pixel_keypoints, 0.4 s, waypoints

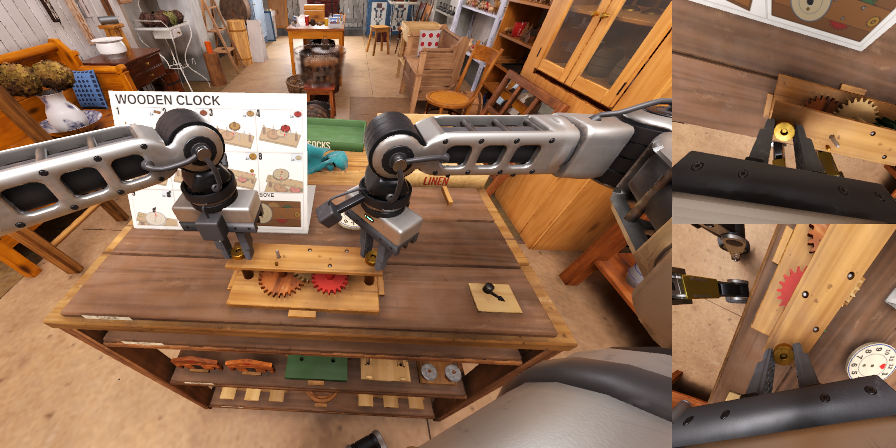R 65 57 447, 0 71 70, -62 -55 56, 26. L -173 48 454, 0 71 71, 100 2 -2, 27. Base. Head -23 45. Camera 466, 0 -71 -71

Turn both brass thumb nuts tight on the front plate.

R545467502549562492524531510 L380459498419539498386537499 B500500501 E501500
